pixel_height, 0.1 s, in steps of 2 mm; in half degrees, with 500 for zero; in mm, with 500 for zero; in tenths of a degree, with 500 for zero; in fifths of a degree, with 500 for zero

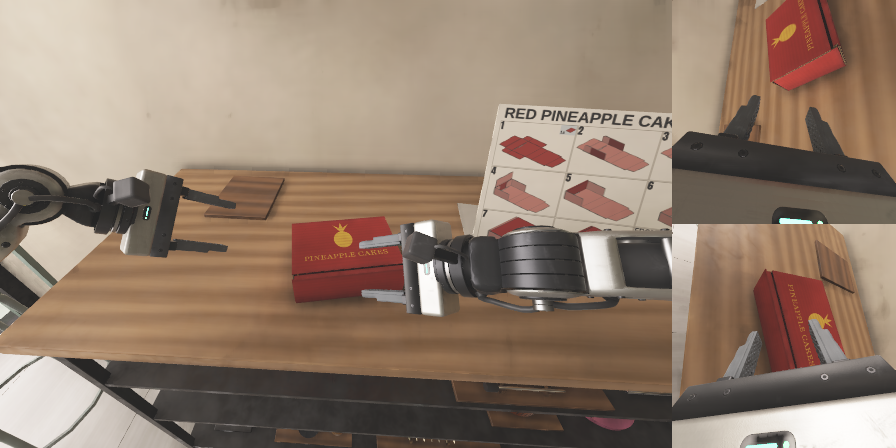R 53 307 269, -67 57 47, -4 -66 75, 62. L -186 273 331, 70 57 43, -16 71 -69, 60. Base. Head 0 39. Camera 1267, 0 63 78, 100 0 0

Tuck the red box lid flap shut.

R400260490495503503508 L221225497500500500510 B500500500 E500500
